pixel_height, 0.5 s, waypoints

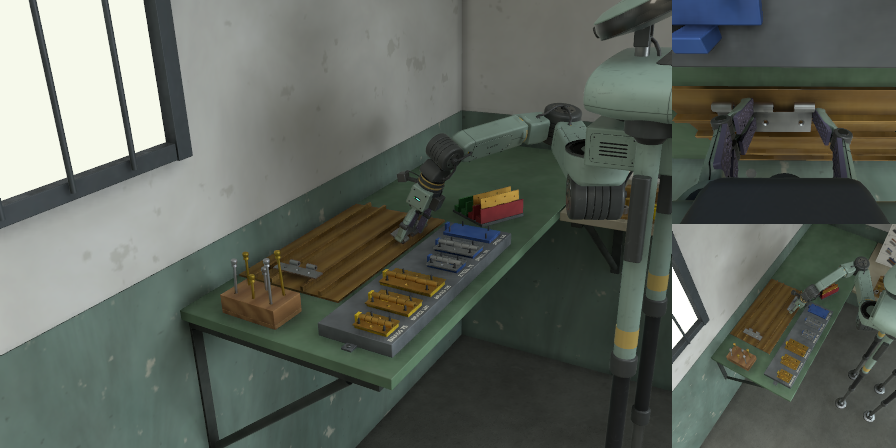R 140 738 1721, -35 90 24, -57 0 -82, 74. Base. Camera 768, -2 38 92, 100 6 0

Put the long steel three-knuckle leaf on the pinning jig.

R408226039500499501490 B500500500
